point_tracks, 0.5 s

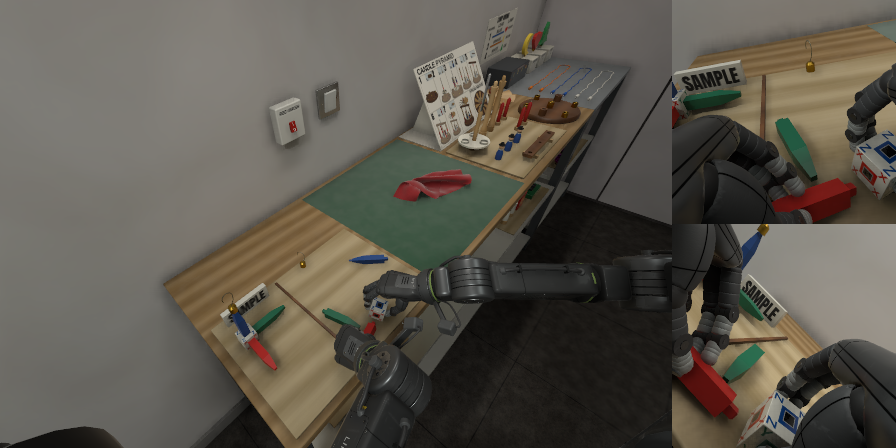R 90 177 658, -28 65 70, -89 -45 6, 28, tips 12 19 104, 20 59 105, 5 60 105, -8 35 47, -19 35 43. L 53 225 610, 30 33 90, 87 29 -40, 9, tips 14 -27 104, 20 -48 105, 5 -50 106, -8 -34 48, -18 -34 44. Camera 1460, -7 -74 -67
0: (402.7, 276.6, 0.574)
1: (388.1, 312.5, 0.656)
2: (367.5, 301.7, 0.659)
3: (0.012, 0.019, 0.104)
4: (0.020, 0.059, 0.105)
5: (0.005, 0.060, 0.105)
6: (-0.008, 0.035, 0.047)
7: (-0.019, 0.035, 0.043)
10: (345.5, 338.4, 0.502)
11: (369.1, 341.5, 0.604)
12: (355.5, 335.0, 0.616)
13: (0.014, -0.027, 0.104)
14: (0.020, -0.048, 0.105)
15: (0.005, -0.050, 0.106)
16: (-0.008, -0.034, 0.048)
17: (-0.018, -0.034, 0.044)

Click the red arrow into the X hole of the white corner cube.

0: (403.6, 280.9, 0.570)
1: (385.9, 312.7, 0.657)
2: (372.3, 303.8, 0.661)
3: (0.014, 0.029, 0.102)
4: (0.019, 0.054, 0.104)
5: (0.005, 0.055, 0.103)
6: (-0.008, 0.036, 0.047)
7: (-0.018, 0.036, 0.042)
10: (346.2, 337.7, 0.505)
11: (367.4, 340.0, 0.608)
12: (358.2, 335.6, 0.616)
13: (0.013, -0.034, 0.102)
14: (0.019, -0.046, 0.104)
15: (0.005, -0.044, 0.103)
16: (-0.009, -0.036, 0.047)
17: (-0.018, -0.035, 0.043)
